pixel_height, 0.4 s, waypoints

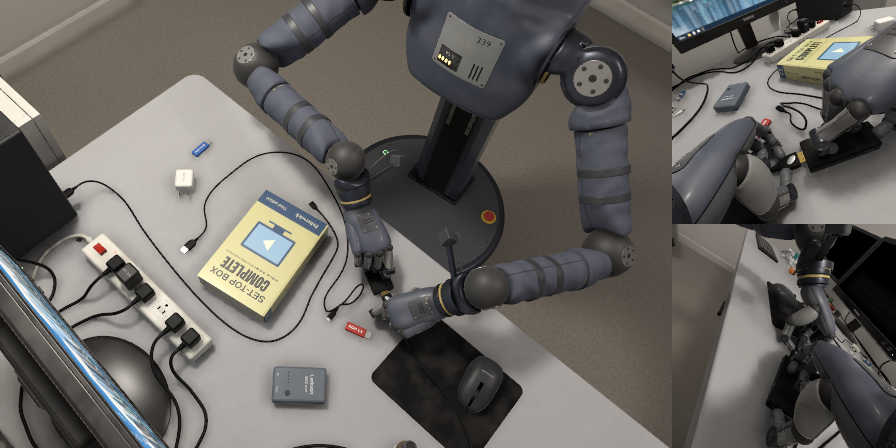R 149 1022 471, 8 98 -18, 40 -20 -89, 33, tips 15 13 109, 15 80 110, 7 43 74, -10 40 66, -22 39 59. L 176 1030 381, -17 94 30, 91 3 41, 6, tips 18 -32 107, 18 -60 109, 6 -45 62, -10 -43 56, -22 -42 51. Base. Camera 1028, 6 88 48, 100 -7 0

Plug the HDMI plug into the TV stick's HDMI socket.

R373263000503500501501t500500499i500501502m500500500r500500500l500500500 L387304000501506497494t502482489i504519488m500500500r500500500l500500500 B500500500
